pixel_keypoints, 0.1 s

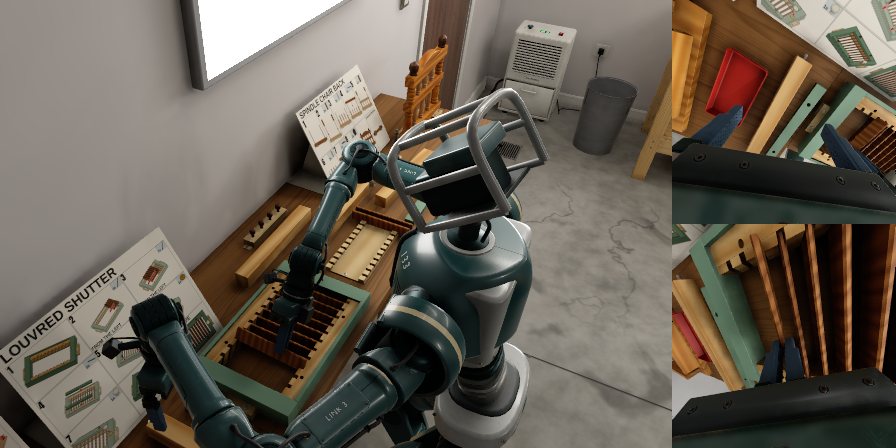R -123 276 1278, -28 94 21, 39 -9 92, 6. L -291 308 1024, -3 78 63, 21 -61 76, 110. Base. Camera 1075, 3 -78 -63

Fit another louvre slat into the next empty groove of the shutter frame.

R455618504440692506444689501 L328691500 B500500500
